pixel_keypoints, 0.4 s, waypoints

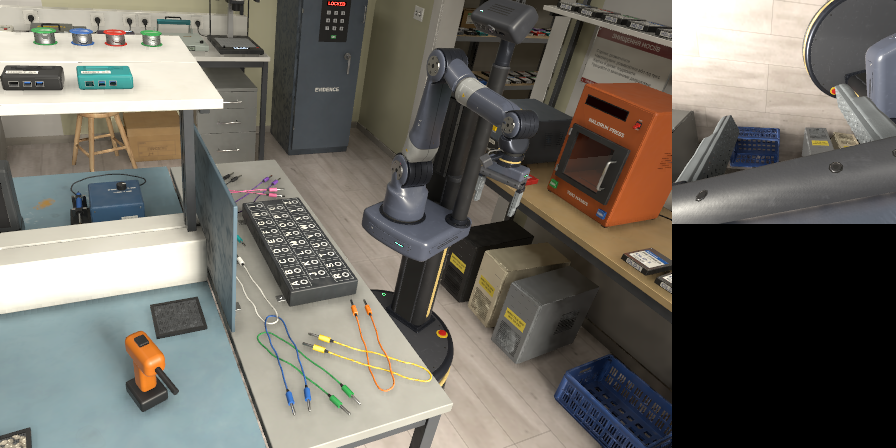R 423 -55 1392, -12 85 52, -73 -43 54, 91. Base. Camera 924, 12 -85 -52

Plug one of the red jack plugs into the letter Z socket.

R619393558614456570596447536
